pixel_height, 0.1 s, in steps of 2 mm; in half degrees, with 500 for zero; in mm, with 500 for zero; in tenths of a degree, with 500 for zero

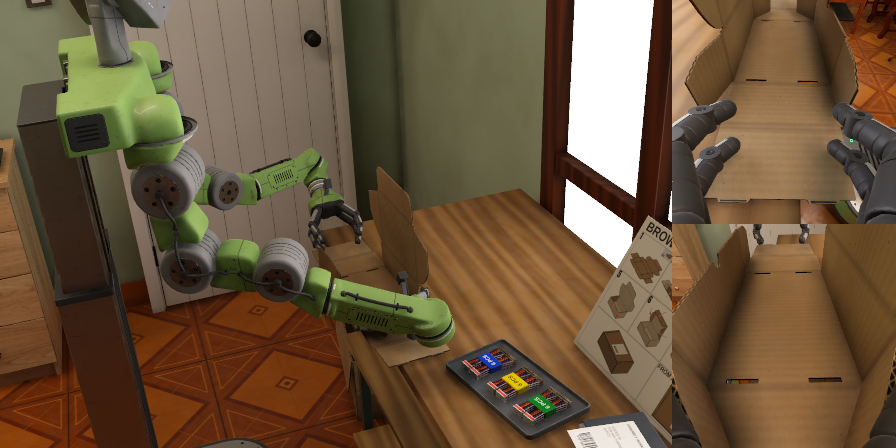R 32 1032 1556, -30 41 86, 95 0 32, 126, tips 18 -89 136, 18 85 139, -18 81 141, -18 -83 140. L -76 1019 1862, 28 47 -84, -95 0 -32, 79, tips 18 48 147, 18 -48 147, -18 -48 147, -18 49 146. Base. Camera 1842, -4 46 89, 100 8 0

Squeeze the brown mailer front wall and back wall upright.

R389307405500500500500t500514507i500476508m500478507r500522508 L339238412501500500500t500500500m500500500r500500500 B500500500
